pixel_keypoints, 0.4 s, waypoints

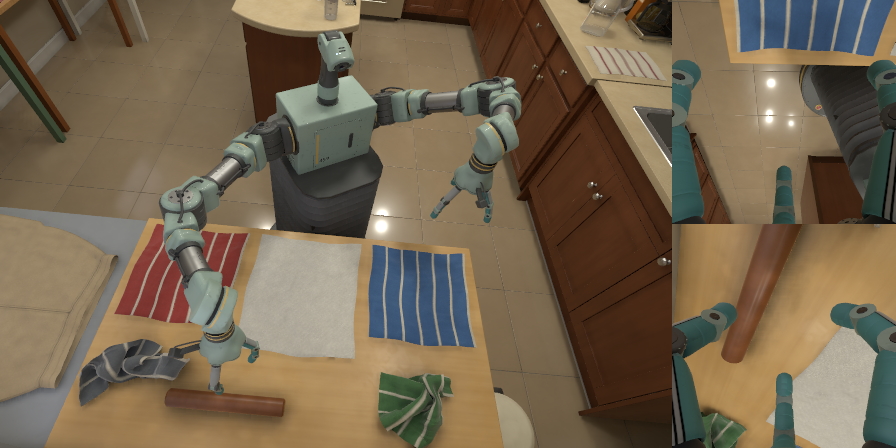R -247 324 823, -9 74 67, 13 -66 74, 89, tips 0 -53 147, 45 27 147, -45 27 147. L 335 -54 981, -7 57 82, -89 34 -31, 142, tips 0 82 147, 71 -41 147, -71 -41 147. Base. Camera 1848, 7 -57 -82

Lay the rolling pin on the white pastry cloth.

R383695513381774502396700511t500500500i500500500m500500500 L638424500 B500500500
